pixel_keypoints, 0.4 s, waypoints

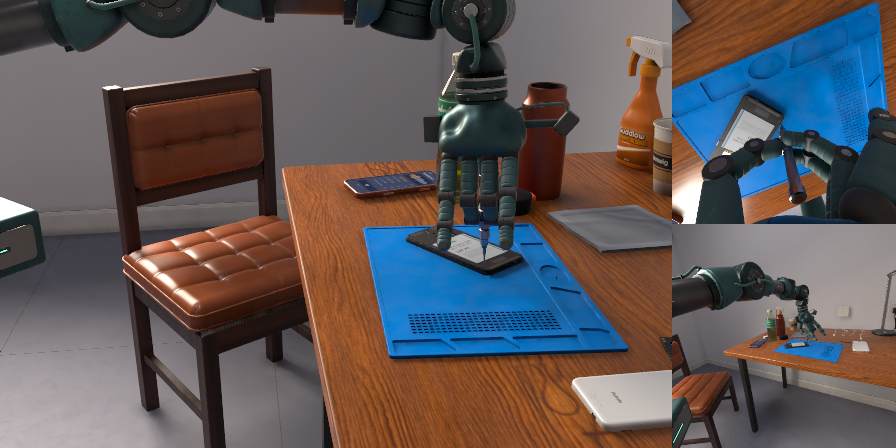R 181 -3 907, 7 96 26, -31 27 -91, 0, tips 0 -11 128, 35 95 135, 12 6 130, -12 6 130, -35 88 140. Camera 404, -1 -93 -37

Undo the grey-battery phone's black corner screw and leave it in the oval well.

R644351502648493504645502500t500504498i500499500m500497499r500497498l500504497
